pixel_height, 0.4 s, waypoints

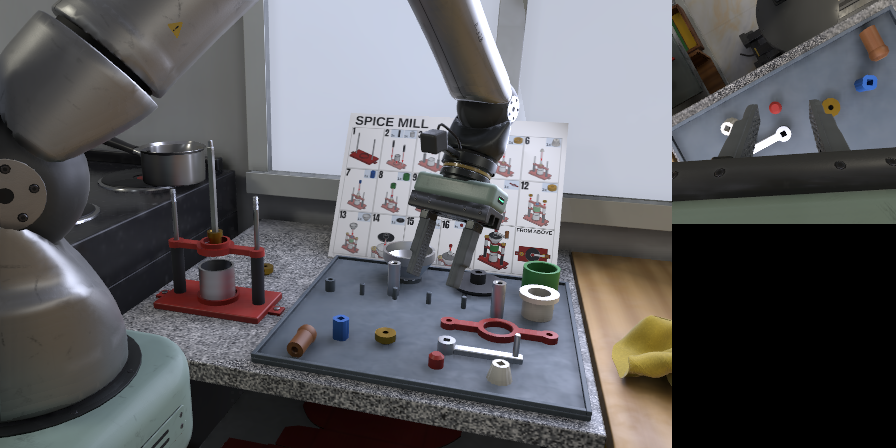R 128 282 692, -30 89 -34, -75 -1 66, 48. Camera 414, 0 30 95, 100 -1 0

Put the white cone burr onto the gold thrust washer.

R503335068500512499500
